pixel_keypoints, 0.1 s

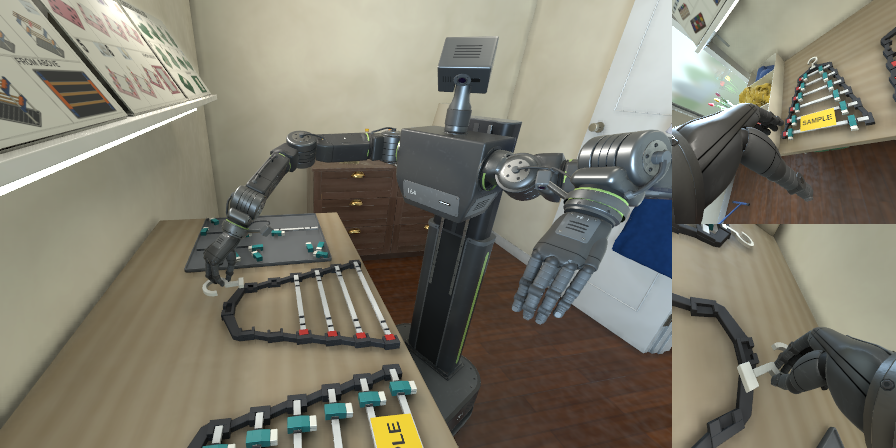R -279 138 762, -5 89 45, -65 31 -69, 6, tips 12 30 105, 19 49 106, 5 49 106, -9 35 48, -18 34 43. L 278 95 420, -3 90 42, 78 -24 57, 81, tips 13 10 103, 18 -89 104, 3 -90 105, -11 -90 102, -24 -88 86. Base. Camera 523, 4 -91 -42

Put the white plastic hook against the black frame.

R370535457380597456373602463t501511496i499495499m499493497r500500500l500500500 L730482500713582500683622500 B500500500
